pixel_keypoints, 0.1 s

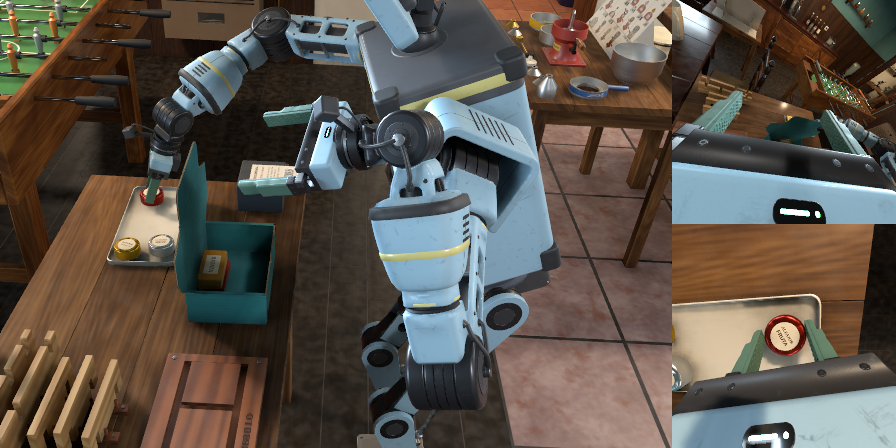R -451 -81 1732, -37 79 49, -17 -58 80, 56. L -99 -97 954, -91 4 41, 21 -81 55, 110. Base. Camera 1002, 4 -81 -59

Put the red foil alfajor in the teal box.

R328388500314461502316438498
